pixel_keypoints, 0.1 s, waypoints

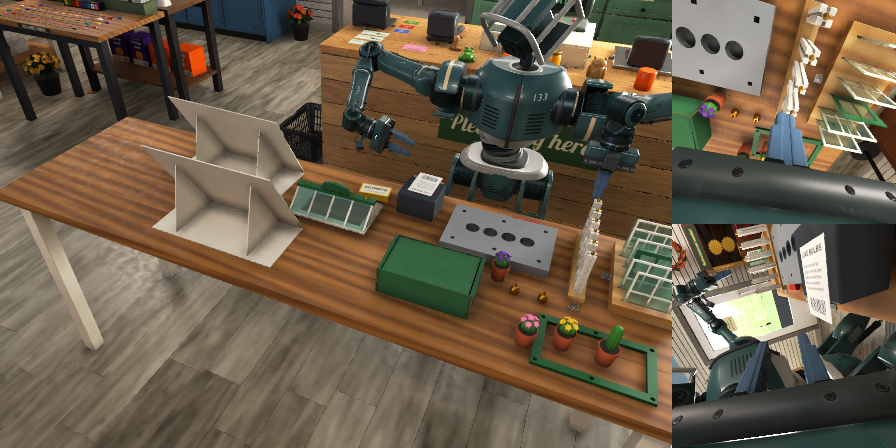R 230 -242 1603, 86 47 -20, -22 68 70, 33. L 654 -78 1264, -7 87 48, 91 25 -32, 0. Base. Camera 960, 0 -79 -62

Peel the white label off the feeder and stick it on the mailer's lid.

R540388521575404521570423521 L775384500 B500500500
